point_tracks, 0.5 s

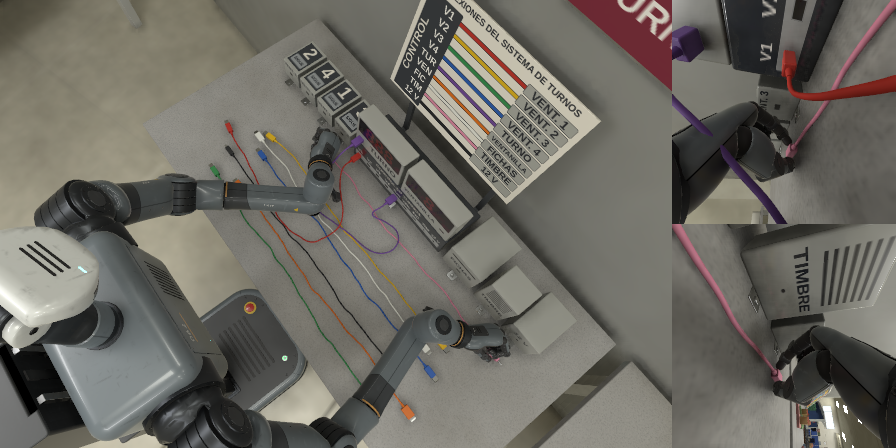R 397 327 1097, 42 76 50, 90 -43 -11, 7, tips 16 30 123, 25 63 125, 6 44 75, -13 40 66. L -50 -239 1276, -42 -33 85, -60 80 2, 7, tips 15 -30 123, 25 -64 125, 6 -44 75, -13 -40 67. Base. Camera 1982, 0 -30 -95
0: (480.6, 322.3, 1.037)
1: (487.8, 355.0, 1.098)
2: (497.7, 350.9, 1.096)
3: (0.016, 0.030, 0.123)
4: (0.025, 0.063, 0.125)
5: (0.006, 0.044, 0.075)
6: (-0.013, 0.040, 0.066)
10: (335.1, 149.2, 1.175)
11: (315.3, 145.1, 1.276)
12: (320.8, 137.8, 1.276)
13: (0.015, -0.030, 0.123)
14: (0.025, -0.064, 0.125)
15: (0.006, -0.044, 0.075)
16: (-0.013, -0.040, 0.067)
base: (0.000, 0.000, 0.000)

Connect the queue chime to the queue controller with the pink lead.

0: (480.9, 322.6, 1.040)
1: (489.0, 354.7, 1.101)
2: (496.5, 351.6, 1.099)
3: (0.017, 0.034, 0.123)
4: (0.025, 0.057, 0.125)
10: (334.8, 148.8, 1.178)
11: (315.5, 144.3, 1.279)
12: (320.0, 138.2, 1.279)
13: (0.017, -0.033, 0.124)
14: (0.025, -0.059, 0.126)
